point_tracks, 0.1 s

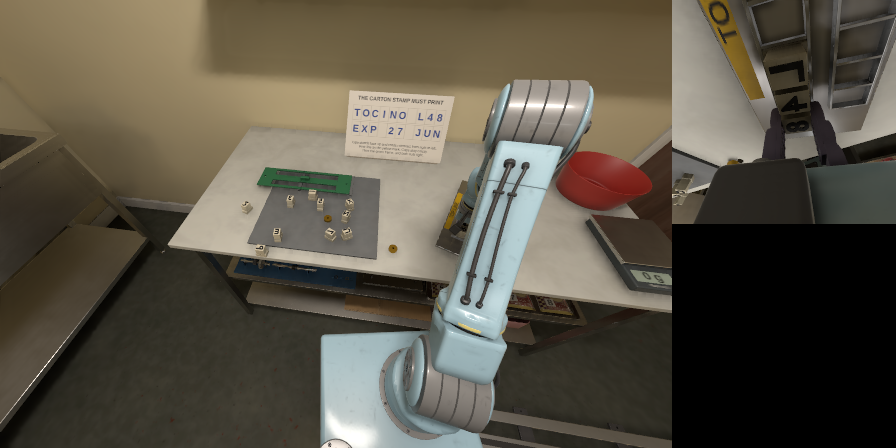R 392 16 771, 0 63 78, 86 40 -32, 25. Base. Camera 1450, 0 -63 -78
0: (474.0, 202.0, 0.677)
1: (449.9, 225.2, 0.778)
2: (464.1, 230.8, 0.764)
base: (0.000, 0.000, 0.000)

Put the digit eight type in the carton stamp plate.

0: (473.5, 202.8, 0.680)
1: (453.4, 227.3, 0.776)
2: (459.8, 229.8, 0.770)
